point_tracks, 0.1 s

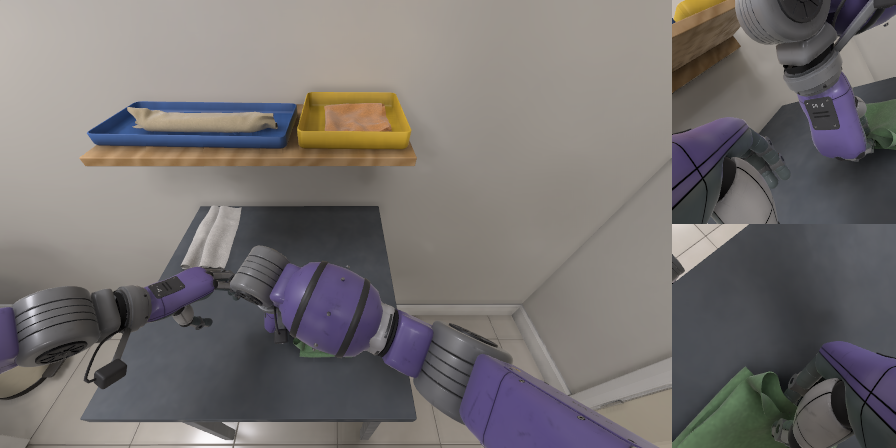R -57 210 550, 65 37 66, -74 47 47, 0, tips 15 45 122, 22 56 126, 4 53 124, -13 49 121. L -222 160 495, 16 55 82, -62 70 -35, 50, tips 15 -15 124, 21 -79 125, 4 -80 125, -13 -80 122. Base. Head 0 45. Camera 560, 0 -71 -70
0: (260.6, 314.1, 0.470)
1: (311.5, 320.3, 0.545)
2: (304.9, 323.0, 0.554)
3: (0.015, 0.045, 0.122)
4: (0.022, 0.056, 0.126)
5: (0.004, 0.053, 0.124)
6: (-0.013, 0.049, 0.121)
10: (177.6, 284.2, 0.397)
11: (204.5, 321.8, 0.483)
12: (233.0, 292.1, 0.507)
13: (0.015, -0.015, 0.124)
14: (0.021, -0.079, 0.125)
15: (0.004, -0.080, 0.125)
16: (-0.013, -0.080, 0.122)
base: (0.000, 0.000, 0.000)
head: (-0.001, 0.780)

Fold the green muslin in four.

0: (262.5, 313.1, 0.467)
1: (313.5, 319.4, 0.542)
2: (306.7, 322.3, 0.552)
3: (0.016, 0.051, 0.119)
4: (0.021, 0.048, 0.123)
5: (0.004, 0.053, 0.123)
6: (-0.013, 0.054, 0.121)
10: (177.6, 284.2, 0.397)
11: (204.4, 321.9, 0.483)
12: (233.0, 292.0, 0.507)
13: (0.015, -0.014, 0.124)
14: (0.021, -0.080, 0.125)
